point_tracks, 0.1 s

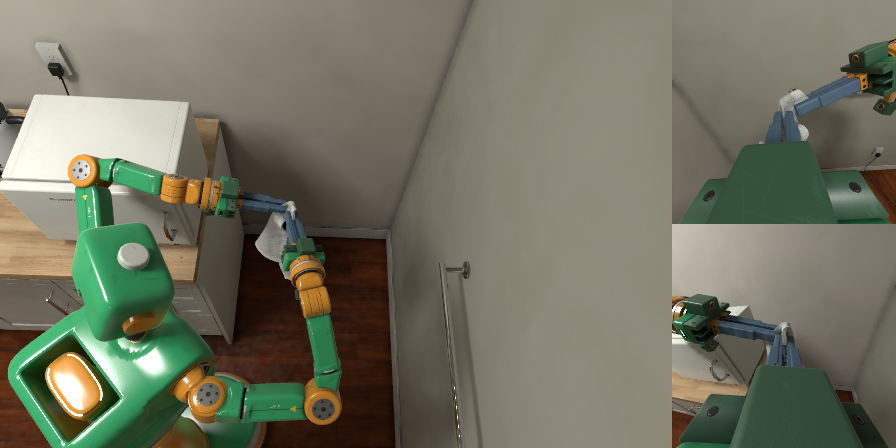R -98 -15 1067, -25 -72 65, 93 0 37, 4. L -124 -40 1080, 95 15 28, 0 88 -47, 4. Camera 2286, 7 -47 -88
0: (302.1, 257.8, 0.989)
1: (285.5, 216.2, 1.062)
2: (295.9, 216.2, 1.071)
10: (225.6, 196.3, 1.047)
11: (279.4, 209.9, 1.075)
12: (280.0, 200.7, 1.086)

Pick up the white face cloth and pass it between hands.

0: (302.1, 257.9, 0.989)
1: (286.3, 216.2, 1.063)
2: (295.0, 216.2, 1.070)
10: (225.5, 196.3, 1.047)
11: (279.4, 209.7, 1.075)
12: (280.0, 201.1, 1.086)
